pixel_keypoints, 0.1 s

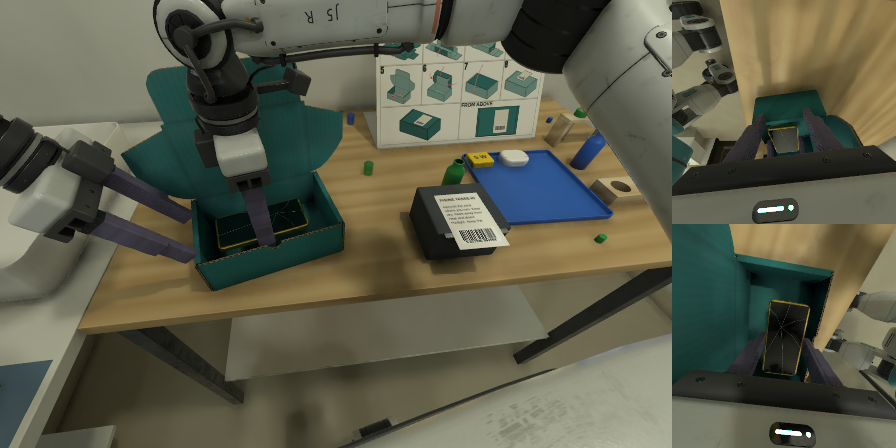R -119 -7 441, 0 66 75, 36 70 -62, 67. L -228 14 414, 47 43 77, -37 -69 62, 70. Base. Head -17 49. Camera 402, 0 -66 -75

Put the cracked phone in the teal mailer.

R412427570423488547433537566 L259455512348487506349549515 B500500500
